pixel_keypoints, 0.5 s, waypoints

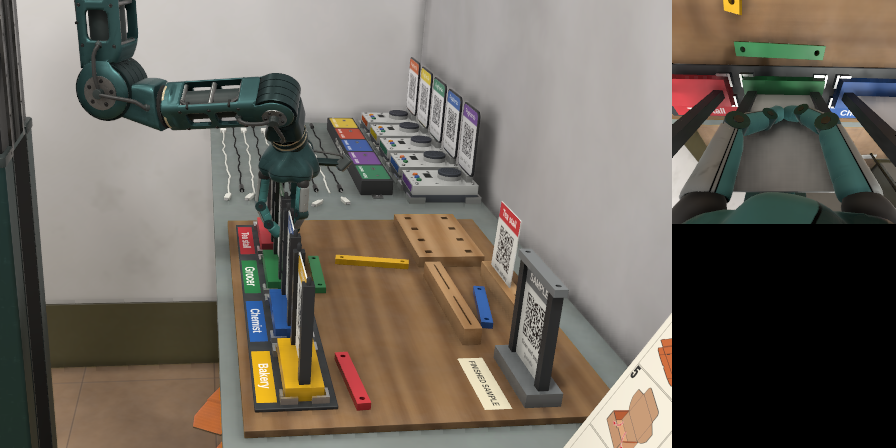R -87 7 1426, -10 93 36, -35 30 -89, 0, tips 0 -8 151, 6 3 152, -8 5 153. Base. Camera 633, 5 -93 -36

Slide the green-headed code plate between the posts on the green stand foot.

R453406501451503505443512497t500489501i509506500m493504499 B500500500
